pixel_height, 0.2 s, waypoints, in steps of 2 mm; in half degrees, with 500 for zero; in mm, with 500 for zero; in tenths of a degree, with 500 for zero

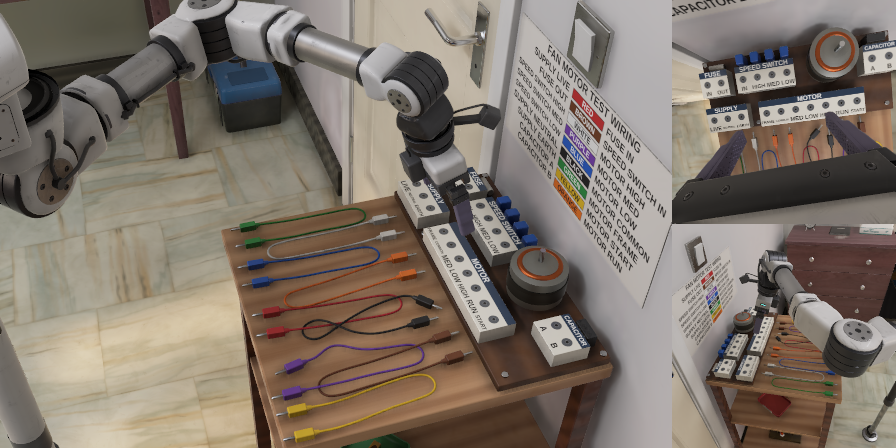R 157 837 963, 27 96 10, 36 0 -93, 110. Base. Camera 1802, 0 68 74, 100 1 0

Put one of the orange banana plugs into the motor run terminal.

R437205481494467510460
